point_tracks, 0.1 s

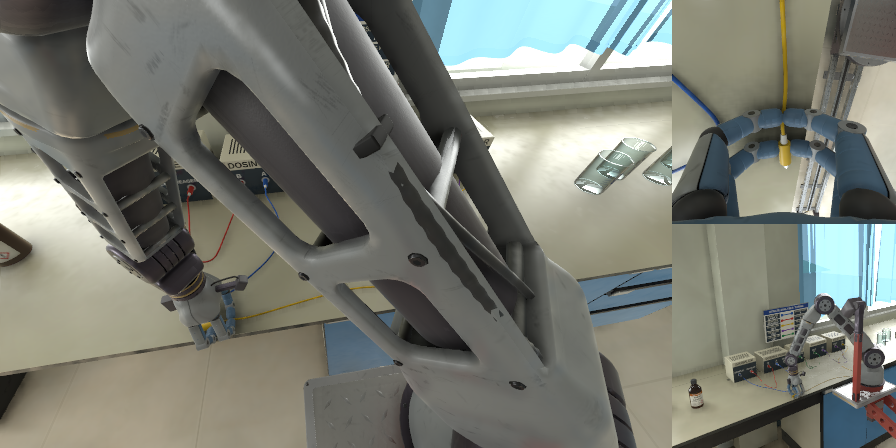R -236 210 535, 8 71 70, 28 66 -70, 0, tips 19 -8 131, 18 6 131, -18 13 129, -18 -12 129. Base. Head -9 49. Camera 538, 0 -66 -75
0: (196.0, 294.0, 0.451)
1: (222.6, 318.9, 0.542)
2: (222.4, 327.8, 0.528)
3: (0.019, -0.008, 0.131)
4: (0.018, 0.006, 0.131)
5: (-0.018, 0.013, 0.129)
6: (-0.018, -0.012, 0.129)
base: (0.000, 0.000, 0.000)
head: (-0.151, 0.850)

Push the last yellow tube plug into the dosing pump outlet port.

0: (196.4, 294.7, 0.452)
1: (223.0, 319.5, 0.543)
2: (222.7, 328.4, 0.529)
3: (0.018, 0.016, 0.110)
4: (0.018, -0.027, 0.097)
5: (-0.018, -0.020, 0.101)
6: (-0.018, 0.020, 0.102)
